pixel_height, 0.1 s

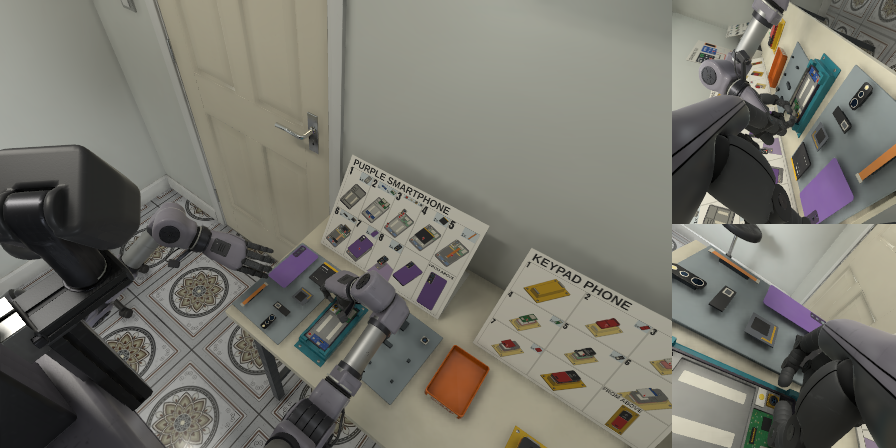R 7 985 546, -1 100 2, -64 -2 77, 5, tips 15 32 108, 22 61 110, 5 44 69, -11 40 62, -27 38 56. L -223 878 608, 37 82 43, -83 8 56, 96, tips 15 12 123, 26 -105 124, 5 -106 125, -16 -106 122, -40 -102 103. Base. Camera 1021, 0 76 64, 100 -1 0

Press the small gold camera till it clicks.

R336303037500500500499t500501500i500500500m500500503r500500503l500499503 L248261143t500500500i500500500m500500500 B500500500
